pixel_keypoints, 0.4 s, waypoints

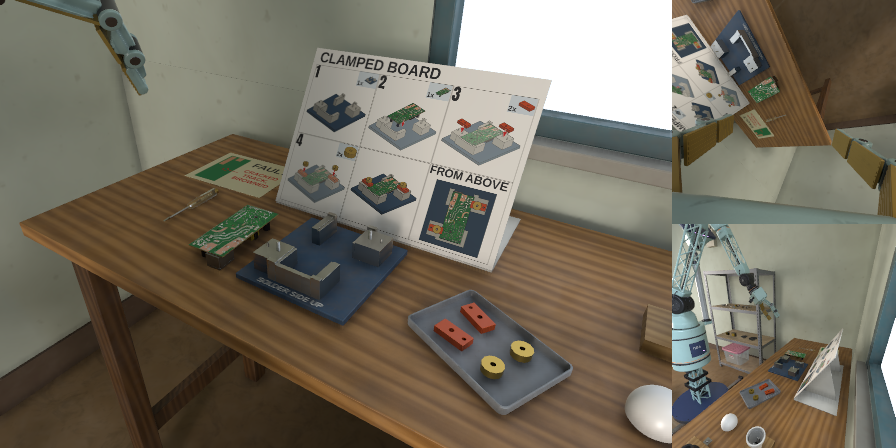R -307 -118 530, 9 42 90, -89 43 -11, 176. Camera 440, 1 -86 -51

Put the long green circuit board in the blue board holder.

R148217505308287506146399501
